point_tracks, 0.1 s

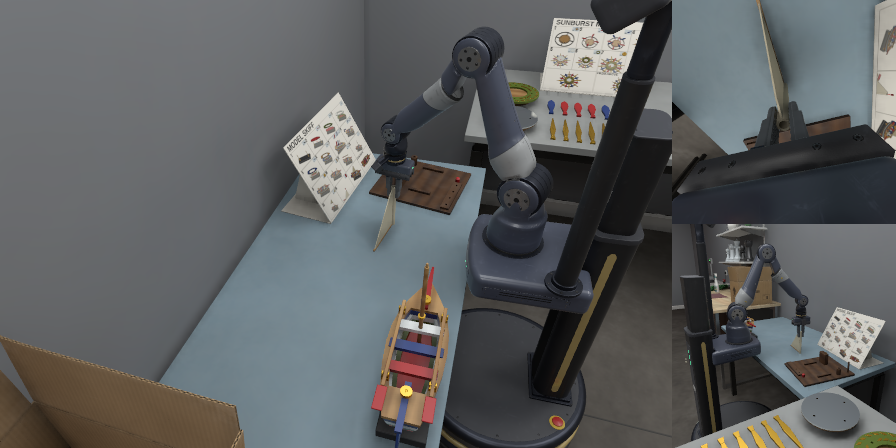R 183 -99 1552, 4 77 64, -89 -26 38, 16. Base. Camera 1788, -4 -77 -64
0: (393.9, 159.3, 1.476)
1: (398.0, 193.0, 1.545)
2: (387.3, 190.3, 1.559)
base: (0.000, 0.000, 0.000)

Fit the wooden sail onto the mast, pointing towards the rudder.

0: (393.8, 156.3, 1.469)
1: (395.5, 189.7, 1.542)
2: (389.5, 188.2, 1.549)
